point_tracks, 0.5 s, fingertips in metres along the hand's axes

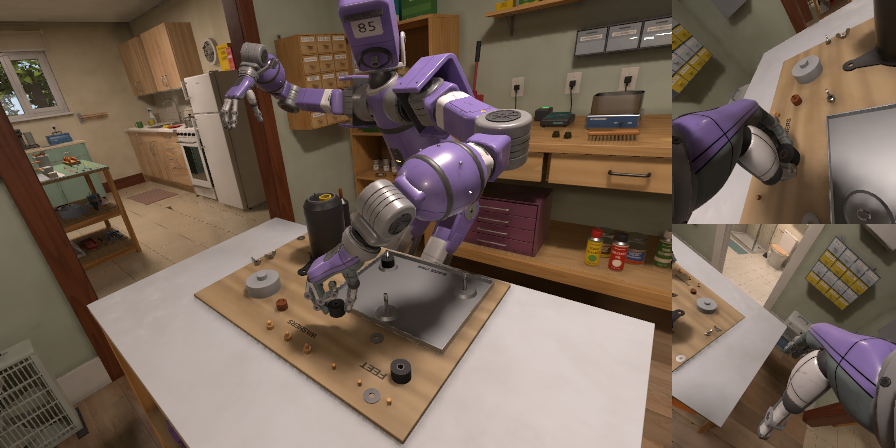R -290 -331 1098, 13 91 40, -60 39 -70, 96, tips 15 -12 123, 21 106 124, 4 106 125, -13 107 122. L 2 151 629, 12 91 39, 97 -2 -25, 24, tips 15 -28 124, 24 -67 126, 7 -67 125, -10 -42 57. Base. Camera 454, -13 -91 -40
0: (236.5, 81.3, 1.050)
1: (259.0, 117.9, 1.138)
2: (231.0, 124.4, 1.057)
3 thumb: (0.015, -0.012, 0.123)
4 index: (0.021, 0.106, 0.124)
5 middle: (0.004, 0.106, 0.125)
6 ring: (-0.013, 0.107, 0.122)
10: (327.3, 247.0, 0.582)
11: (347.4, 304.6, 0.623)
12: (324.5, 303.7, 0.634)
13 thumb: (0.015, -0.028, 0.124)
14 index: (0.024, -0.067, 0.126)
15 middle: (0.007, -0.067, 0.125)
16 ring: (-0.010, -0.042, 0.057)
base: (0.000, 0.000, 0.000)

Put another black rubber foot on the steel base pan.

0: (236.8, 81.2, 1.050)
1: (259.2, 117.9, 1.139)
2: (231.2, 124.3, 1.057)
10: (375.4, 221.0, 0.590)
11: (388.4, 279.0, 0.634)
12: (373.3, 278.8, 0.641)
13 thumb: (0.017, -0.044, 0.120)
14 index: (0.023, -0.057, 0.123)
15 middle: (0.005, -0.060, 0.123)
16 ring: (-0.010, -0.042, 0.056)
